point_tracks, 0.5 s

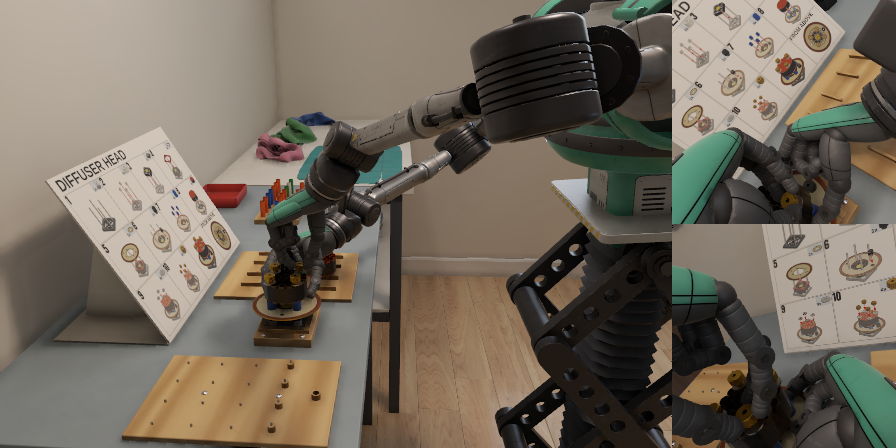R -76 108 935, -7 77 -63, -100 -2 8, 34, tips 18 12 125, 16 80 125, 6 44 72, -10 41 64, -21 39 58. L -55 59 913, 3 94 34, 87 14 -47, 8, tips 15 -36 124, 23 -58 124, 6 -60 124, -10 -43 56, -22 -41 51. Base. Camera 1296, -2 -94 -34
0: (296.5, 232.1, 1.011)
1: (304.7, 290.5, 0.933)
2: (271.5, 289.4, 0.938)
3: (0.018, 0.012, 0.125)
4: (0.016, 0.080, 0.125)
5: (0.006, 0.044, 0.072)
6: (-0.010, 0.041, 0.064)
7: (-0.021, 0.039, 0.058)
10: (296.1, 187.2, 0.872)
11: (307.5, 261.7, 0.907)
12: (292.8, 258.6, 0.920)
13: (0.015, -0.036, 0.124)
14: (0.023, -0.058, 0.124)
15: (0.006, -0.060, 0.124)
16: (-0.010, -0.043, 0.056)
17: (-0.022, -0.041, 0.051)
base: (0.000, 0.000, 0.000)

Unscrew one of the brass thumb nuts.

0: (296.4, 233.8, 1.012)
1: (304.5, 292.4, 0.935)
2: (272.2, 291.5, 0.939)
3: (0.015, 0.013, 0.124)
4: (0.015, 0.078, 0.125)
6: (-0.010, 0.041, 0.063)
10: (294.2, 187.3, 0.873)
11: (303.6, 258.8, 0.919)
12: (292.5, 261.7, 0.909)
13: (0.016, -0.047, 0.120)
14: (0.022, -0.054, 0.123)
15: (0.005, -0.055, 0.123)
17: (-0.021, -0.041, 0.051)
